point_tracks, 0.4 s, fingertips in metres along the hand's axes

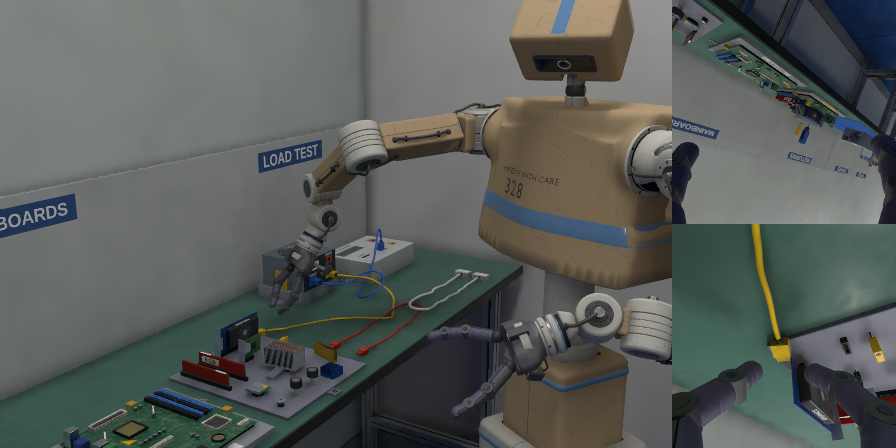R -136 190 1736, -46 89 -2, 45 22 -87, 31, tips 0 -25 146, 0 23 147. L 170 224 1128, -93 35 12, 14 63 -77, 126, tips 0 75 146, 0 -74 147. Base. Camera 689, -2 -97 -25
0: (300.5, 258.7, 1.738)
1: (272.8, 300.8, 1.758)
2: (281.1, 307.6, 1.714)
3 thumb: (0.000, -0.025, 0.146)
4 index: (0.000, 0.023, 0.147)
10: (522.2, 343.6, 1.114)
11: (459.6, 409.2, 1.072)
12: (435.0, 334.4, 1.184)
13 thumb: (0.000, 0.075, 0.146)
14 index: (0.000, -0.074, 0.147)
base: (0.000, 0.000, 0.000)

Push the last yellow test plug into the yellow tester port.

0: (298.9, 263.1, 1.737)
1: (270.8, 305.1, 1.755)
2: (279.3, 312.0, 1.711)
3 thumb: (0.000, -0.024, 0.146)
